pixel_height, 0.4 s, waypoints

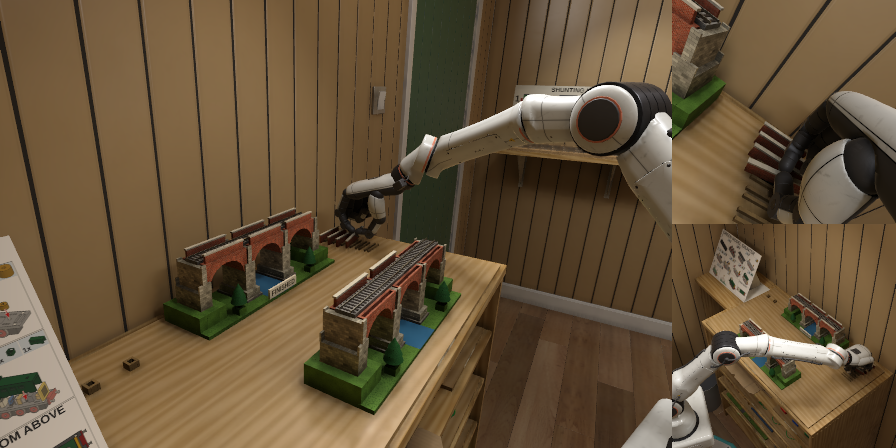R 58 383 1060, -17 98 10, -83 -20 52, 0, tips 24 56 154, 26 77 156, 9 62 101, -14 57 89, -30 56 80. Base. Camera 417, 1 32 95, 100 -2 0

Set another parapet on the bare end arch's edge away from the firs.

R360223080501500498501t501505498i500497498m500501494r499502495l500501497 B500500500
